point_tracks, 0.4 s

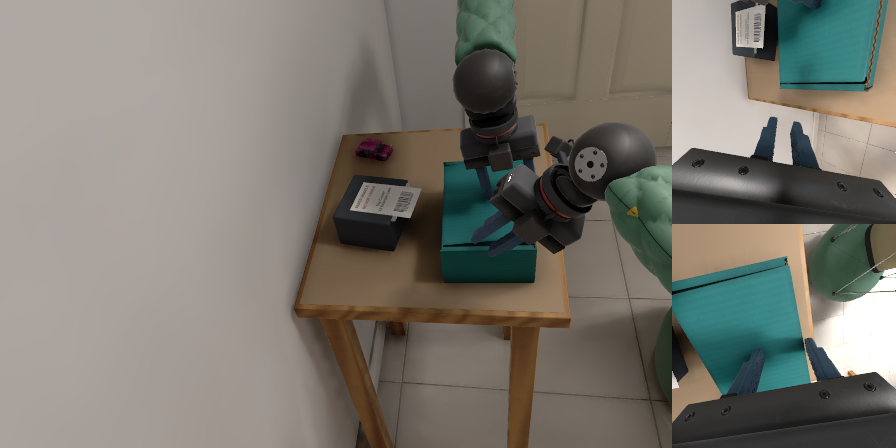R 287 -60 900, 37 67 64, 92 -15 -37, 57. L 216 24 774, -45 45 77, 79 61 10, 20. Camera 755, -20 -69 -69
0: (495.4, 129.6, 0.824)
1: (485.0, 190.6, 0.915)
2: (533.4, 182.3, 0.886)
10: (551.1, 199.1, 0.681)
11: (497.9, 248.7, 0.776)
12: (476.4, 231.5, 0.772)

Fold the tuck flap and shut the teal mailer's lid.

0: (493.2, 136.4, 0.832)
1: (485.3, 195.9, 0.924)
2: (533.2, 187.0, 0.893)
10: (546.9, 198.8, 0.677)
11: (495.6, 246.6, 0.775)
12: (473.2, 231.2, 0.769)
